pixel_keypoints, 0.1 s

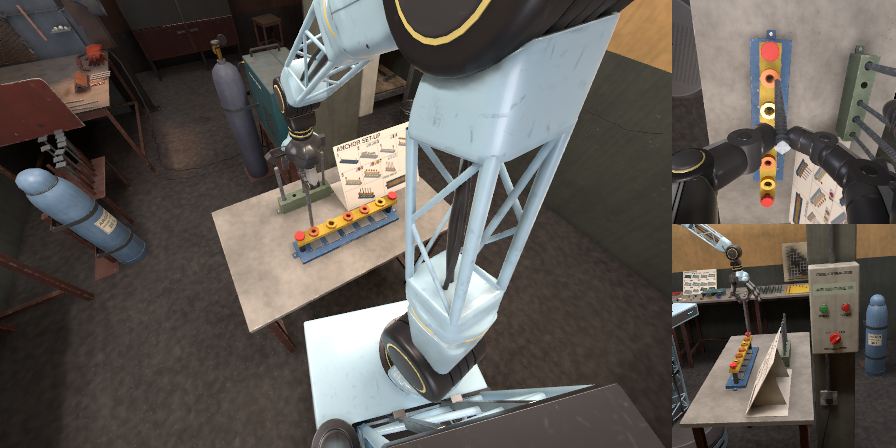R -93 -132 775, -3 53 85, -48 -75 46, 6, tips 0 -18 174, 30 95 176, 0 11 175, -30 97 176. Camera 929, 0 -58 -82

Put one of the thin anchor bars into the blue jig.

R467393496471441499469435494t500522490i500500500m500468481r500500500
